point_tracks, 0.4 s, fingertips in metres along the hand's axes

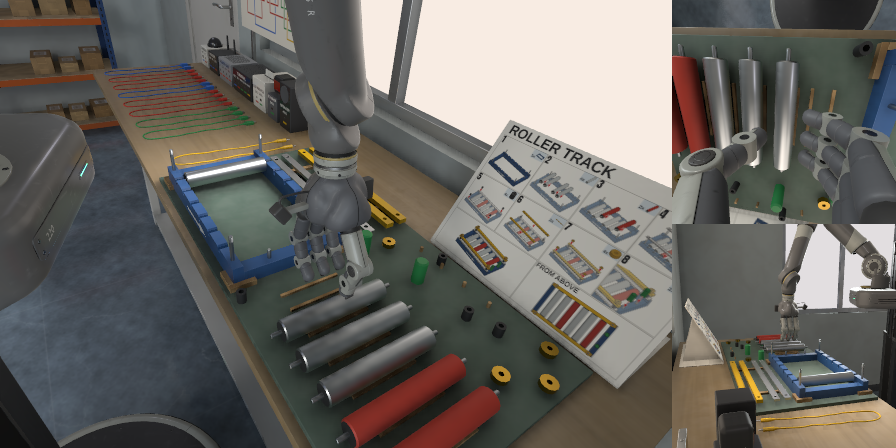R -2 79 642, -1 87 49, -56 -41 72, 43, tips 0 -34 176, 30 32 178, 0 32 178, -30 32 178. Base. Camera 1363, 8 -81 -58
0: (334.1, 205.4, 0.583)
1: (344.8, 282.6, 0.620)
2: (323.1, 262.9, 0.665)
3 thumb: (0.000, -0.034, 0.176)
4 index: (0.030, 0.032, 0.178)
5 middle: (0.000, 0.032, 0.178)
6 ring: (-0.030, 0.032, 0.178)
base: (0.000, 0.000, 0.000)

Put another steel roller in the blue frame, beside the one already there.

0: (334.5, 213.0, 0.588)
1: (345.6, 289.3, 0.624)
2: (323.9, 269.4, 0.670)
5 middle: (0.000, 0.031, 0.178)
6 ring: (-0.030, 0.031, 0.178)
